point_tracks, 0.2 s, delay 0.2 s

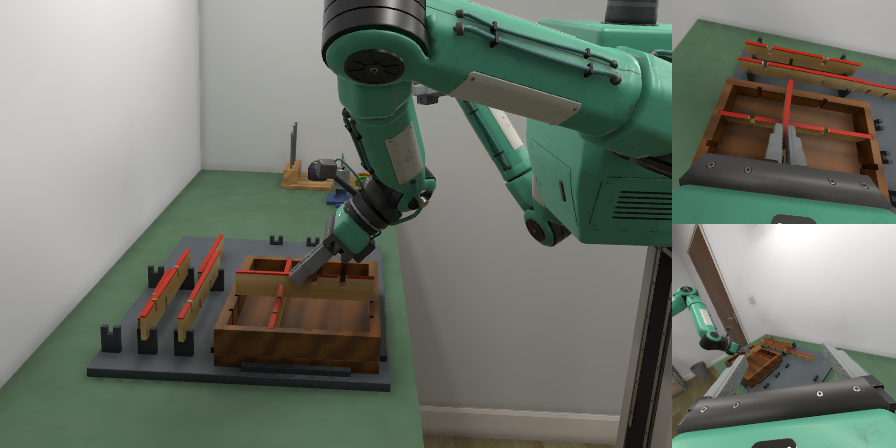R 122 -277 1553, -75 23 -62, -66 -19 72, 110. L -54 73 1125, -72 66 23, 4 -29 96, 6. Base. Camera 510, 4 -96 -29
0: (434.3, 80.1, 1.627)
1: (418.6, 89.2, 1.505)
2: (372.7, 85.1, 1.600)
10: (357.5, 219.2, 1.098)
11: (299.2, 269.7, 1.137)
12: (297.7, 275.9, 1.113)
base: (0.000, 0.000, 0.000)

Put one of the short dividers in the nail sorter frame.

0: (434.3, 80.1, 1.627)
1: (418.6, 89.2, 1.506)
2: (372.7, 85.0, 1.600)
10: (358.0, 221.2, 1.098)
11: (299.5, 272.3, 1.134)
12: (298.4, 277.1, 1.115)
